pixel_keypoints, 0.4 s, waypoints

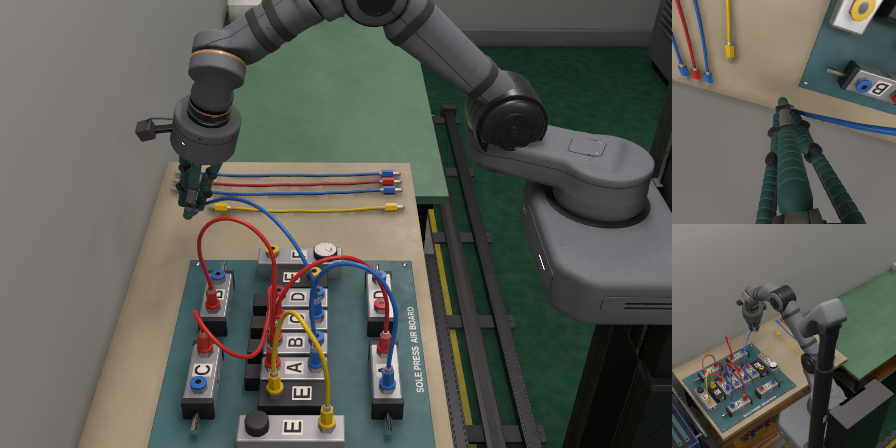R -241 -32 1308, -26 66 70, 79 56 -24, 17. Base. Camera 853, 1 -81 -59

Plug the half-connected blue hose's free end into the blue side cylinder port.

R366348467350441453362446461 B500500500
